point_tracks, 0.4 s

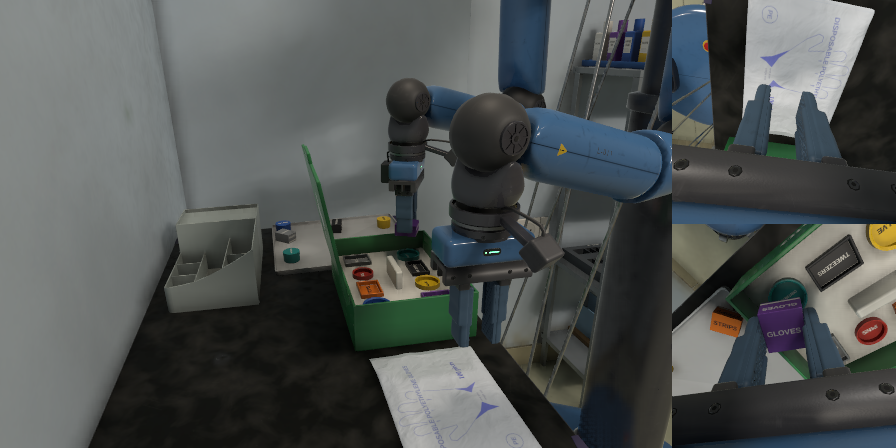R 133 -4 898, 4 93 36, -31 35 -88, 35. L 159 120 540, 5 94 35, -99 9 -11, 26. Base. Camera 432, -5 -93 -35
0: (406.3, 158.5, 0.855)
1: (408.3, 216.0, 0.922)
2: (402.9, 226.1, 0.873)
10: (481.3, 230.6, 0.498)
11: (455.4, 331.3, 0.537)
12: (493.9, 326.5, 0.542)
base: (0.000, 0.000, 0.000)

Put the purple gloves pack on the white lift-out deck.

0: (424.5, 173.3, 0.759)
1: (421.5, 236.5, 0.826)
2: (425.0, 248.9, 0.776)
10: (481.5, 230.7, 0.498)
11: (455.5, 331.3, 0.537)
12: (494.1, 326.6, 0.542)
